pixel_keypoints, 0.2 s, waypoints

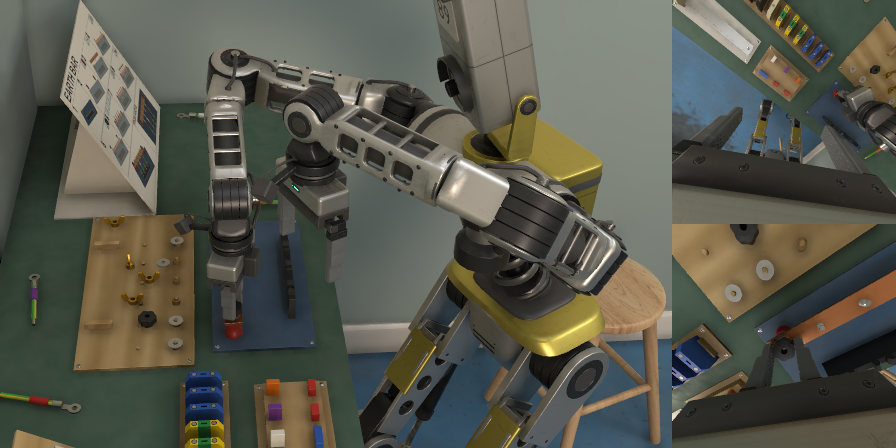R -169 132 1676, -4 81 58, 20 -56 80, 29. L -36 33 1395, -4 81 58, -54 -51 67, 110. Base. Camera 1152, 4 -81 -58

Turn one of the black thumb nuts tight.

R395531500394625507398613494 L475424500 B500500500
